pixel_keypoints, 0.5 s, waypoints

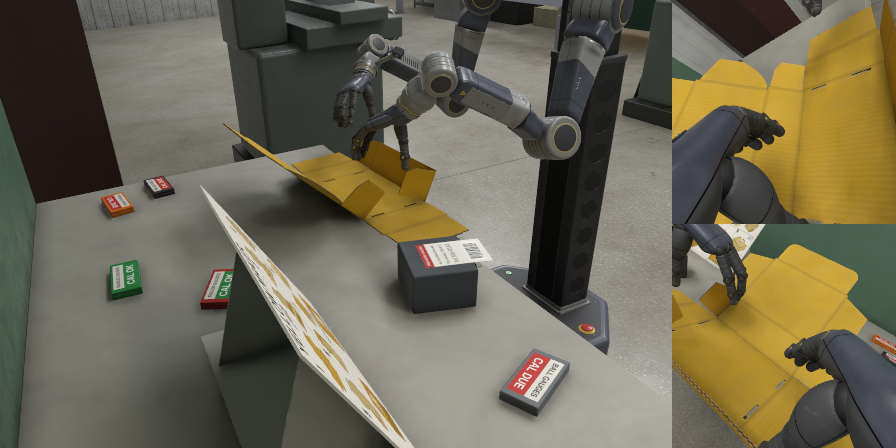R 69 -268 1500, 14 99 3, -64 11 -76, 96, tips 15 -12 123, 21 106 124, 4 106 125, -12 107 122, -28 104 102. L 104 -145 1278, -6 90 43, 84 28 -47, 96, tips 15 9 124, 21 -103 125, 4 -103 125, -13 -103 122, -28 -102 104. Base. Camera 1380, -6 -89 -46

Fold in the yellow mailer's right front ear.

R527308540538380520509362529t500501501i500499501m500500500r500499500l500500500 L541337537551424522519404536t500499501i500501500m500500500r500501500l500503501
